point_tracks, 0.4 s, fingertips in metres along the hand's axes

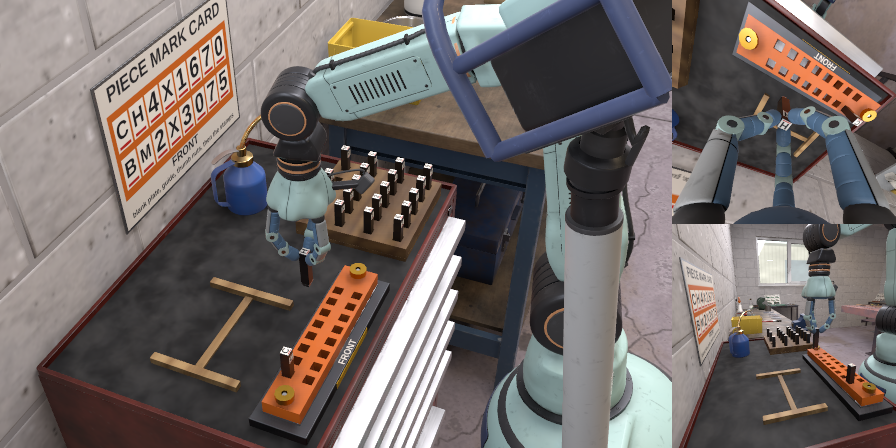R -46 40 1171, 2 77 64, -39 60 -70, 12, tips 0 -13 145, 13 7 146, -13 7 146. Base. Camera 933, -2 -77 -64
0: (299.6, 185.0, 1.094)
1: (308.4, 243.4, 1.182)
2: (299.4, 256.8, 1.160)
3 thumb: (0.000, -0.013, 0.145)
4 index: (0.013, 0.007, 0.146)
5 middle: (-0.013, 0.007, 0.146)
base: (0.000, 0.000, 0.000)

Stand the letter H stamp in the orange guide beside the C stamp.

0: (287.1, 230.8, 1.026)
1: (295.6, 292.6, 1.109)
2: (289.4, 302.1, 1.095)
3 thumb: (0.000, -0.011, 0.144)
4 index: (0.003, 0.004, 0.142)
5 middle: (-0.003, 0.005, 0.142)
